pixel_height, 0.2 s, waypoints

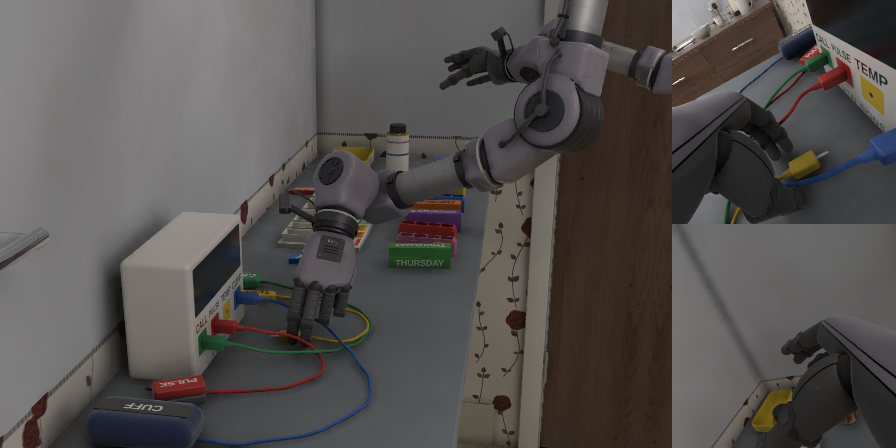R 231 280 1884, -86 42 30, 22 -23 95, 96, tips 15 -12 123, 26 105 124, 5 106 125, -16 106 122, -40 102 103. L -51 523 1152, -18 98 -4, 12 6 99, 38, tips 15 -20 124, 23 -74 125, 5 -73 125, -11 -40 65, -27 -38 58. Base. Camera 541, 0 31 95, 100 1 0

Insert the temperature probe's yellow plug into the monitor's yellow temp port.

R448073261500500500500 L301327020500500500499t500500500i500501500r500500501l500500501 B500500499
